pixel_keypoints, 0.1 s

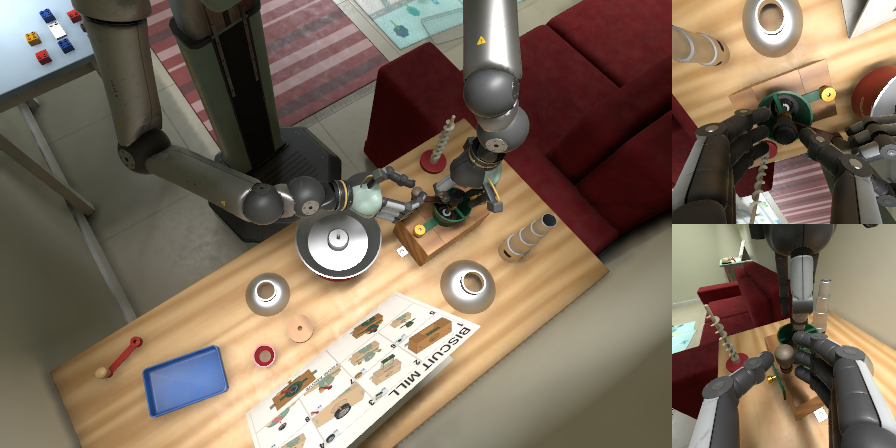R 156 -66 880, 92 -6 39, 22 90 -37, 22, tips 0 -21 145, 23 19 147, 0 19 147, -23 19 147. L 254 -62 877, -2 38 92, -98 16 -9, 34, tips 0 27 145, 23 -24 147, 0 -25 147, -23 -24 146. Base. Camera 977, 2 -38 -92

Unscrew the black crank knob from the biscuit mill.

R522455500570441499576463501t500500500i500500500m500499500r500500500 L640410501610457501630452501t500495500i500505500m500505500r500504500 B500500500
